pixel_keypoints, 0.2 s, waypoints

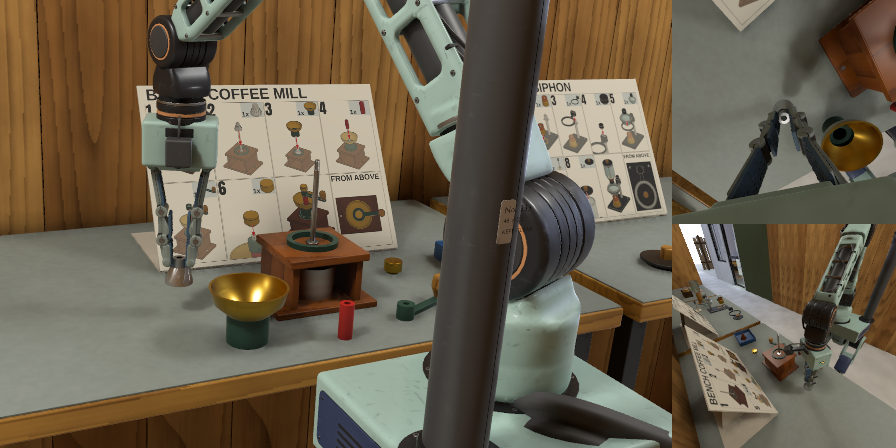R -213 35 1194, -7 95 31, 99 4 11, 17. Base. Camera 506, 7 -95 -31

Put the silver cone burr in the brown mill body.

R357354492344484493366485492 B500500500
